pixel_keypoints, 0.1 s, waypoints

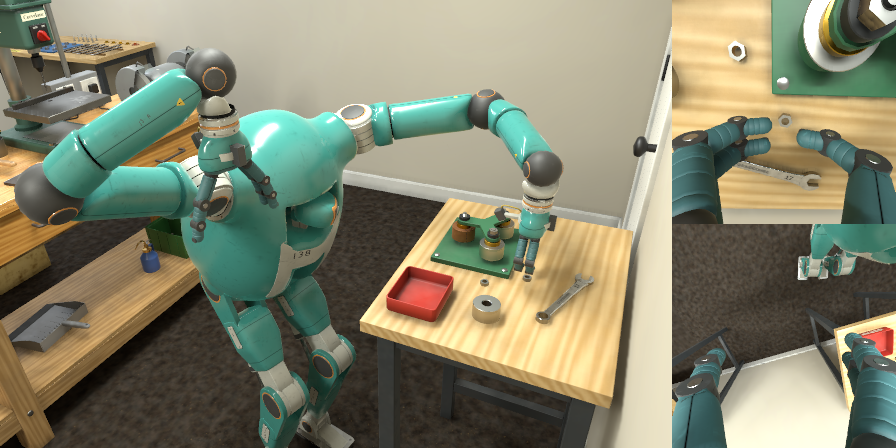R -168 -15 903, 5 86 50, 68 -40 62, 126, tips 0 -75 146, 12 74 147, -12 74 147. L 424 91 1200, 5 86 51, 49 -47 74, 24, tips 0 21 129, 12 -19 130, -12 -21 130. Base. Camera 1591, -5 -86 -50

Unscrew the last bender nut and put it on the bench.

R388385500363512500432461500 L694479497693542496681556499t500500500i500500500m500500500 B500500500
